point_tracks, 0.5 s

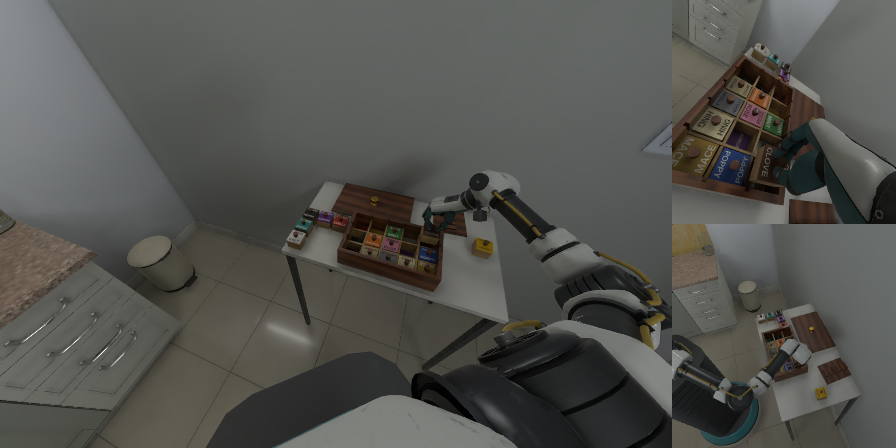R 330 9 755, 2 68 73, -85 -38 38, 9, tips 14 34 124, 24 58 125, 6 59 125, -10 43 56, -22 42 51. Base. Camera 699, 0 -68 -74
0: (445.2, 198.7, 0.667)
1: (437.5, 227.5, 0.749)
2: (428.8, 224.2, 0.760)
3: (0.014, 0.034, 0.124)
4: (0.024, 0.058, 0.125)
5: (0.006, 0.059, 0.125)
6: (-0.010, 0.043, 0.056)
7: (-0.022, 0.042, 0.051)
base: (0.000, 0.000, 0.000)

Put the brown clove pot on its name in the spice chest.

0: (443.2, 202.1, 0.679)
1: (434.6, 229.6, 0.762)
2: (428.7, 227.4, 0.770)
3: (0.015, 0.044, 0.121)
4: (0.023, 0.052, 0.123)
5: (0.006, 0.054, 0.122)
base: (0.000, 0.000, -0.001)
